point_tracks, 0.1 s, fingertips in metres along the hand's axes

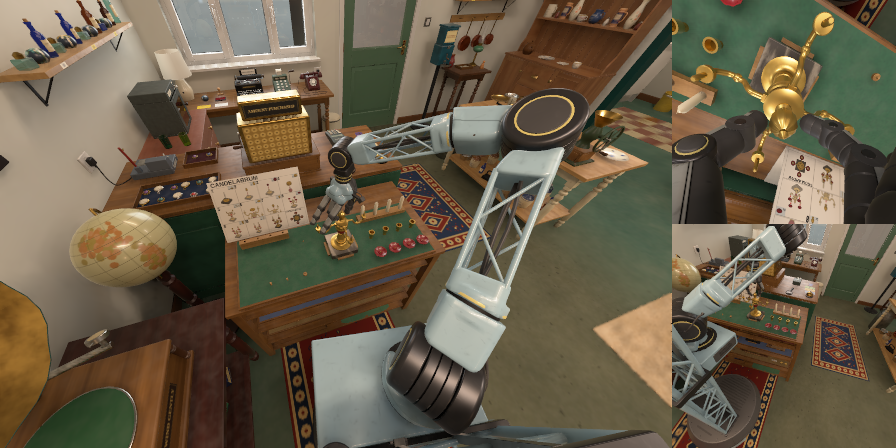R 24 -43 923, -1 65 76, -75 50 -44, 34, tips 0 -30 176, 30 125 157, 0 28 177, -30 125 157. Base. Head -8 49. Camera 910, 0 -66 -75
0: (341.7, 190.2, 0.832)
1: (345.6, 209.4, 0.935)
2: (335.9, 215.7, 0.911)
3 thumb: (0.000, -0.030, 0.176)
4 index: (0.030, 0.125, 0.157)
5 middle: (0.000, 0.028, 0.177)
6 ring: (-0.030, 0.125, 0.157)
base: (0.000, 0.000, 0.000)
head: (-0.140, 0.854)

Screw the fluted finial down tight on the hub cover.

0: (341.7, 190.2, 0.832)
1: (343.6, 208.3, 0.939)
2: (337.9, 216.8, 0.907)
head: (-0.142, 0.854)
